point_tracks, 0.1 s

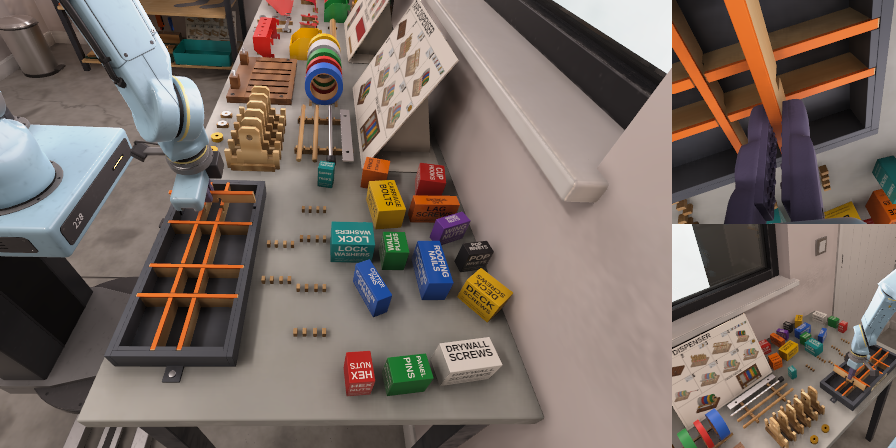R -235 -59 635, -4 50 87, -1 -87 50, 5. Base. Camera 510, 6 -69 -73
0: (184.4, 145.4, 0.531)
1: (205.3, 196.3, 0.629)
2: (207.6, 185.1, 0.642)
base: (0.000, 0.000, 0.000)

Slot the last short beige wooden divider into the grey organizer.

0: (185.3, 147.1, 0.534)
1: (206.3, 196.5, 0.633)
2: (208.1, 187.5, 0.643)
